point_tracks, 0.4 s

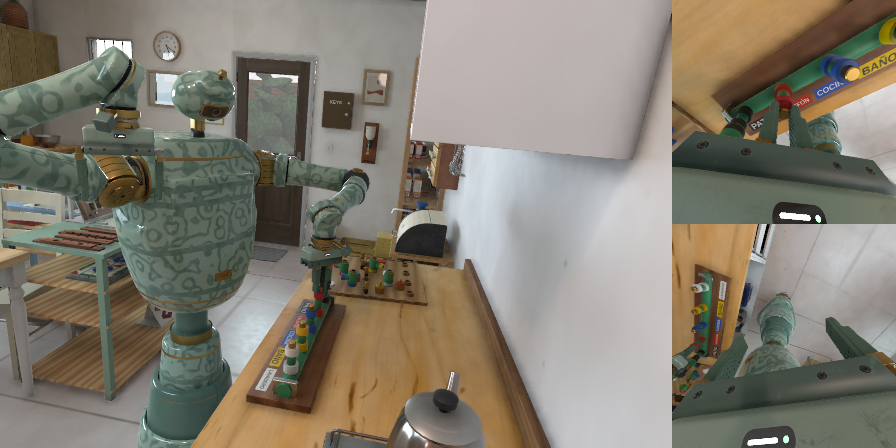R -395 -57 770, -8 96 26, -90 4 -43, 110. L -47 180 1176, -8 96 26, -80 9 -59, 15. Base. Camera 619, 8 -96 -26
0: (118.8, 126.3, 0.739)
1: (160.1, 192.1, 0.798)
2: (81.4, 192.6, 0.742)
10: (321.8, 246.3, 1.145)
11: (313.4, 287.6, 1.165)
12: (323.6, 285.4, 1.186)
base: (0.000, 0.000, 0.000)

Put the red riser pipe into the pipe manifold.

0: (118.9, 126.3, 0.739)
1: (160.2, 192.1, 0.799)
2: (81.5, 192.6, 0.742)
10: (321.1, 253.9, 1.151)
11: (315.0, 294.3, 1.175)
12: (320.8, 293.0, 1.187)
